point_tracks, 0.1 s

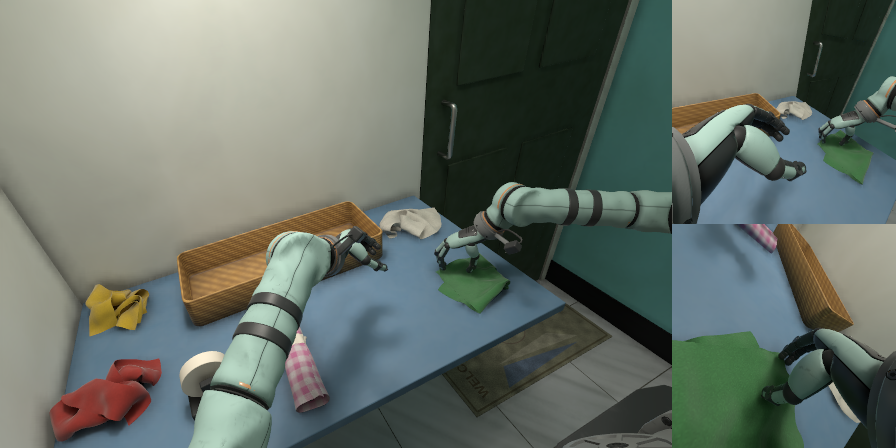R 281 100 824, 8 83 56, -94 -13 33, 44, tips 13 11 104, 18 67 105, 3 67 105. L 77 60 652, 81 41 43, 17 53 -83, 43, tips 12 -11 104, 18 -67 105, 3 -67 105. Base. Camera 1370, -8 -83 -56
0: (461.2, 223.6, 0.757)
1: (469.7, 268.2, 0.814)
2: (441.2, 263.7, 0.835)
3: (0.013, 0.011, 0.104)
4: (0.018, 0.067, 0.105)
5: (0.003, 0.067, 0.105)
10: (323.6, 229.7, 0.601)
11: (381.6, 266.6, 0.626)
12: (372.4, 245.6, 0.678)
13: (0.012, -0.011, 0.104)
14: (0.018, -0.067, 0.105)
15: (0.003, -0.067, 0.105)
base: (0.000, 0.000, 0.000)

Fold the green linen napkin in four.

0: (461.0, 227.4, 0.762)
1: (469.4, 271.5, 0.818)
2: (441.1, 266.9, 0.839)
3: (0.012, 0.011, 0.104)
10: (323.5, 229.7, 0.601)
11: (381.5, 266.7, 0.626)
12: (372.3, 245.6, 0.678)
15: (0.003, -0.068, 0.105)
